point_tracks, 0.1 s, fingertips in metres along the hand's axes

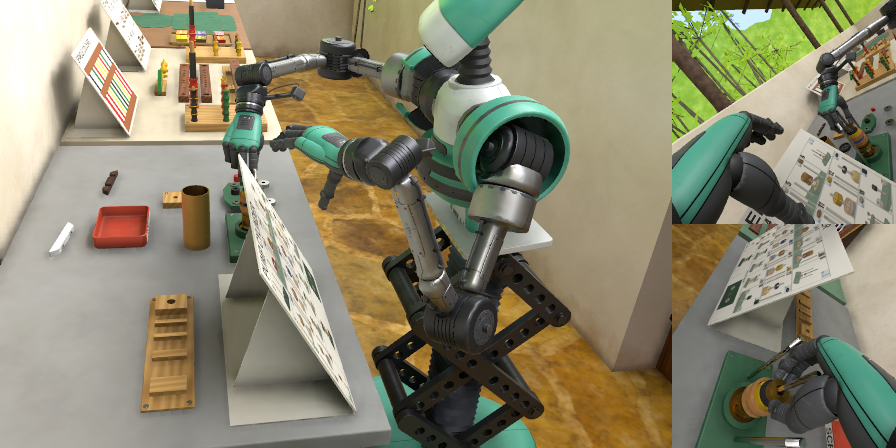R -183 -98 1390, -5 89 46, -9 45 -89, 22, tips 15 29 124, 24 66 125, 6 66 125, -10 43 56, -22 42 51. L -48 -84 1064, -45 48 75, 49 84 -23, 96, tips 15 12 123, 21 -106 124, 4 -106 125, -13 -107 122, -28 -104 102. Base. Camera 1536, 7 -89 -46
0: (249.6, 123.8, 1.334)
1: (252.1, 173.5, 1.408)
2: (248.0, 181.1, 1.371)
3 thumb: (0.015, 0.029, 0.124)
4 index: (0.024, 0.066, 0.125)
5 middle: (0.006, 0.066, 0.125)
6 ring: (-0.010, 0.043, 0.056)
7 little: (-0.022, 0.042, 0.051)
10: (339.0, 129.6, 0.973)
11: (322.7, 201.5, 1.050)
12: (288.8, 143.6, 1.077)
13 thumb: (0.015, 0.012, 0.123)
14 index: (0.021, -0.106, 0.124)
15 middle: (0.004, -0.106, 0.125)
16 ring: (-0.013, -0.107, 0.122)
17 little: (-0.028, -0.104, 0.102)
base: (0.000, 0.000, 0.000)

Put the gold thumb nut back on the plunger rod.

0: (250.2, 123.9, 1.335)
1: (254.0, 175.2, 1.401)
2: (246.6, 179.4, 1.379)
3 thumb: (0.016, 0.043, 0.120)
4 index: (0.023, 0.060, 0.123)
5 middle: (0.006, 0.059, 0.123)
6 ring: (-0.010, 0.042, 0.056)
7 little: (-0.021, 0.042, 0.051)
10: (339.4, 129.4, 0.973)
11: (323.0, 201.3, 1.050)
12: (289.2, 143.4, 1.077)
